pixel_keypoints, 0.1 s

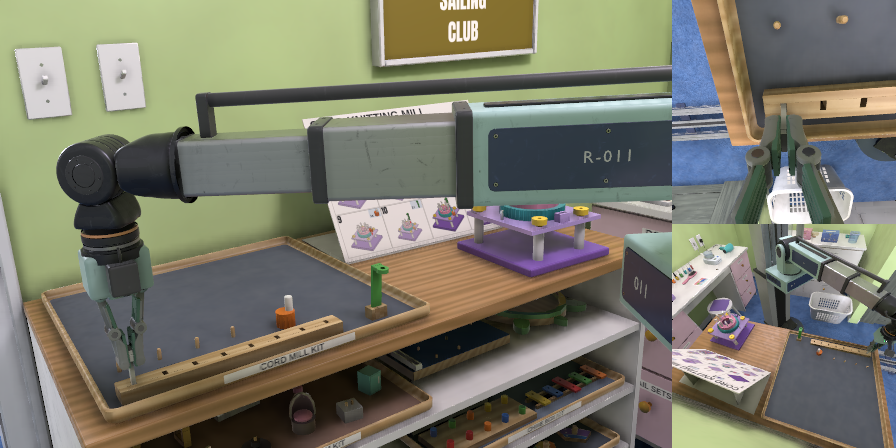R -251 157 780, 5 96 28, 86 -19 47, 4. Base. Camera 421, -5 -96 -28

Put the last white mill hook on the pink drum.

R279550499286692501302685498 B500500500
